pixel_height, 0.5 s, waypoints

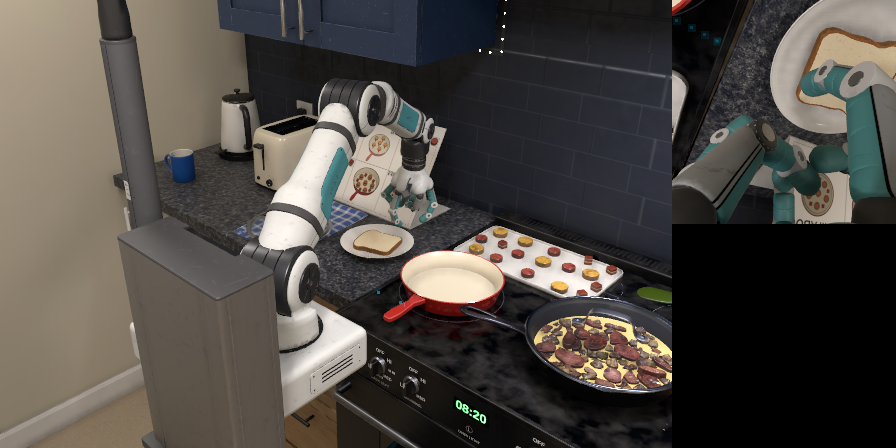R 173 767 1581, -4 100 9, -36 -10 93, 39, tips 0 28 100, 32 -10 146, 16 22 108, -16 22 108, -33 -11 147. Base. Camera 872, -1 44 90, 100 2 0

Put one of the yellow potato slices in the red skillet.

R470230068512503504499i500500500m500499501r501500501l500500500 B500500500
